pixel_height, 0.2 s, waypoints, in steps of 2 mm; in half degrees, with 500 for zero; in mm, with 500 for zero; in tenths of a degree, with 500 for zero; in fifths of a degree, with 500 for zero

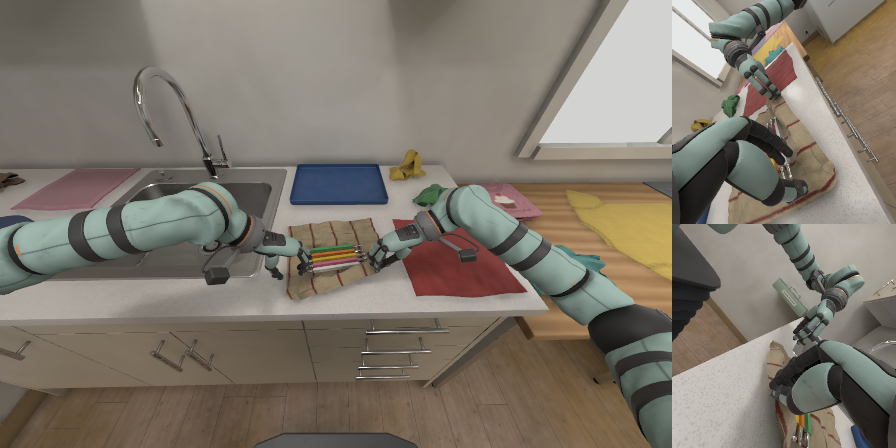R 97 401 295, -30 95 -5, -94 -31 -15, 0, tips 12 40 101, 19 46 105, 4 46 105. L -93 383 266, 0 100 0, -94 0 -35, 29, tips 12 -18 105, 18 -60 105, 3 -60 105. Base. Head 0 35. Camera 1363, 0 68 73, 100 0 0

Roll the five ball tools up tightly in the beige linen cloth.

R379265481t504522487i498481490m500491495 L289268494500489500501t500500500i500500500m500499500 B500500500
